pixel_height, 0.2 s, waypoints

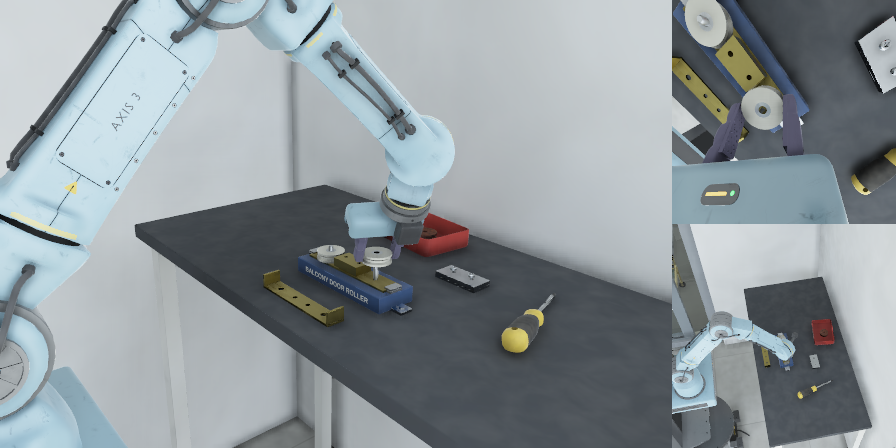R 86 335 834, -12 89 44, 97 1 24, 45. Base. Camera 412, 0 33 94, 100 -1 0

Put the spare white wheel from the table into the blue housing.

R390252072500500500495 B500500500
